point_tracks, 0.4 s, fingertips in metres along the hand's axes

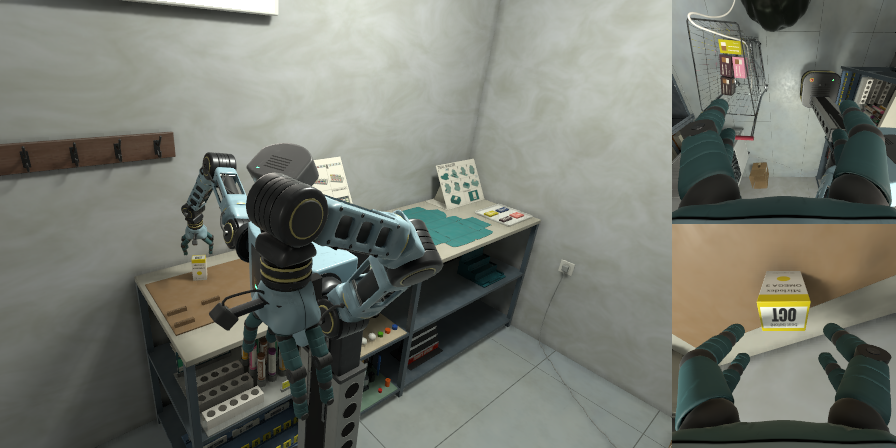R -577 104 1727, -13 74 66, -97 3 -23, 82, tips 19 -49 131, 19 49 131, -19 49 131, -19 -49 131. L -66 185 532, -6 91 41, -62 -35 70, 112, tips 19 66 131, 19 -66 131, -19 -66 131, -19 66 131. Base. Camera 969, 6 -91 -40
0: (194.8, 226.7, 1.648)
1: (210.1, 247.2, 1.738)
2: (184.6, 248.4, 1.715)
3 thumb: (0.019, -0.049, 0.131)
4 index: (0.019, 0.049, 0.131)
5 middle: (-0.019, 0.049, 0.131)
6 ring: (-0.019, -0.049, 0.131)
10: (285.0, 287.2, 0.484)
11: (259.2, 337.9, 0.579)
12: (313.3, 399.4, 0.486)
13 thumb: (0.019, 0.066, 0.131)
14 index: (0.019, -0.066, 0.131)
15 middle: (-0.019, -0.066, 0.131)
16 ring: (-0.019, 0.066, 0.131)
base: (0.000, 0.000, 0.000)

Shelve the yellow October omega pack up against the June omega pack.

0: (195.2, 232.9, 1.656)
1: (206.5, 253.1, 1.743)
2: (189.2, 254.0, 1.727)
3 thumb: (0.019, -0.030, 0.131)
4 index: (0.019, 0.032, 0.131)
5 middle: (-0.019, 0.030, 0.131)
6 ring: (-0.019, -0.031, 0.131)
10: (285.3, 287.3, 0.484)
11: (259.4, 338.0, 0.579)
12: (313.5, 399.6, 0.486)
